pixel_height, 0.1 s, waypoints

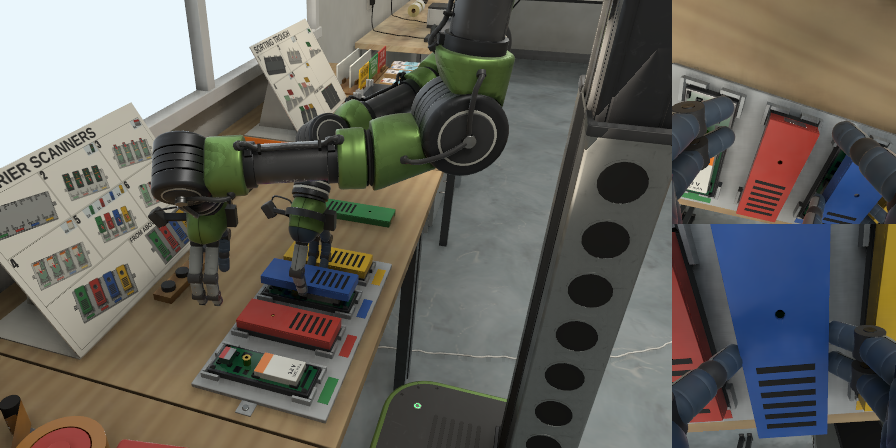R -45 565 768, 0 100 0, 32 0 95, 54, tips 0 -35 145, 12 35 146, -12 35 146. L -186 516 690, 0 100 0, 8 0 100, 67, tips 0 43 145, 12 -42 147, -12 -42 146. Base. Camera 623, 0 52 86, 100 0 0

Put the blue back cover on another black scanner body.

R309276052501499500486t500509499i500492499m500492499 L216278106500500499501t500499500i500500500m500500500 B499500500
